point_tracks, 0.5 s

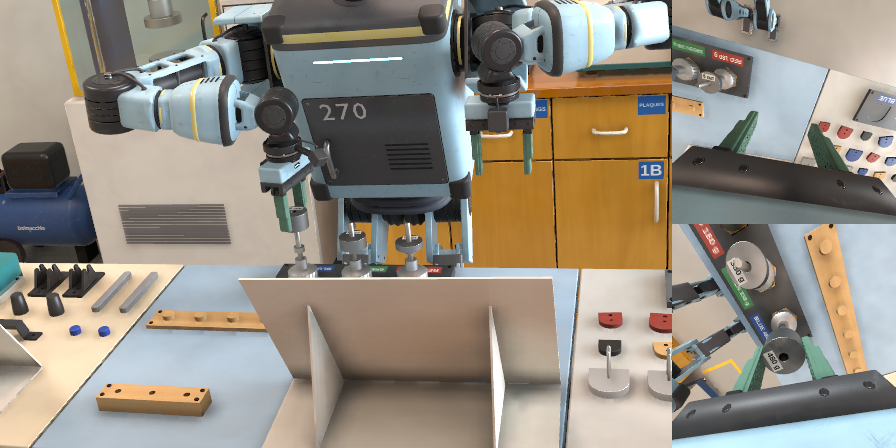R -78 -10 1804, 12 90 41, -45 42 -79, 50. L 283 -97 1663, 12 91 41, 96 0 -27, 70. Base. Camera 862, -12 -91 -41
0: (283.4, 156.4, 1.755)
1: (301.7, 209.6, 1.832)
2: (283.3, 225.3, 1.777)
10: (498.5, 97.6, 1.614)
11: (529.2, 165.0, 1.651)
12: (475.5, 166.1, 1.675)
base: (0.000, 0.000, 0.000)

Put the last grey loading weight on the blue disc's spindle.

0: (286.0, 173.8, 1.769)
1: (302.9, 227.0, 1.842)
2: (287.3, 240.7, 1.795)
10: (498.6, 97.6, 1.615)
11: (529.3, 165.0, 1.651)
12: (475.5, 166.1, 1.675)
